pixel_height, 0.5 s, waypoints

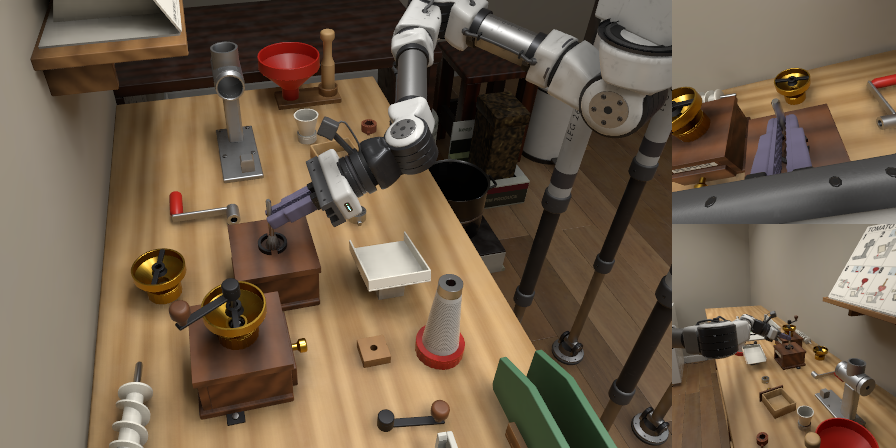R -90 575 679, -88 43 -20, -22 -1 97, 7. Camera 714, 0 66 75, 100 0 0

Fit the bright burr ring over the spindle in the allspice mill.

R276215140500501500523
